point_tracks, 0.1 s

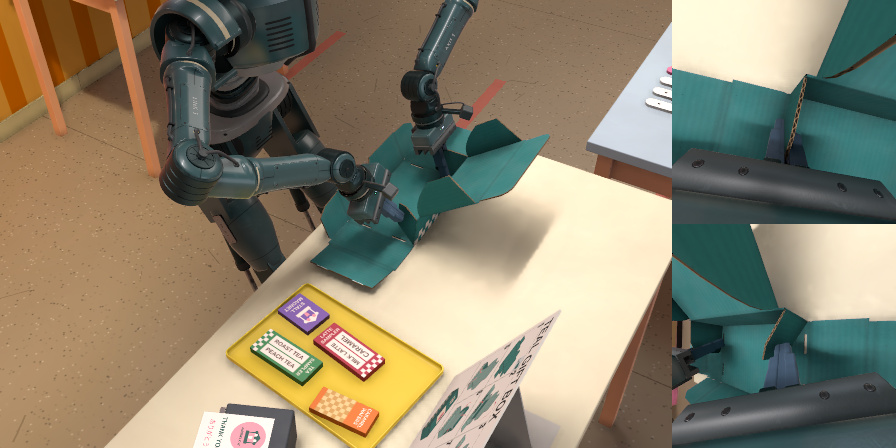R 122 -18 1675, 60 43 68, -26 90 -34, 0. L 242 -120 1838, 33 81 49, -52 59 -62, 3. Base. Camera 1179, -3 -74 -68
0: (361.1, 187.0, 1.594)
1: (396.7, 209.8, 1.678)
2: (394.4, 218.7, 1.671)
10: (429.6, 121.8, 1.779)
11: (442.1, 171.6, 1.831)
12: (446.6, 166.1, 1.845)
base: (0.000, 0.000, 0.000)

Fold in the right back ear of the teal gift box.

0: (374.1, 180.3, 1.609)
1: (410.9, 205.4, 1.688)
2: (408.6, 214.1, 1.680)
10: (430.0, 125.4, 1.786)
11: (441.7, 174.6, 1.841)
12: (445.7, 169.6, 1.853)
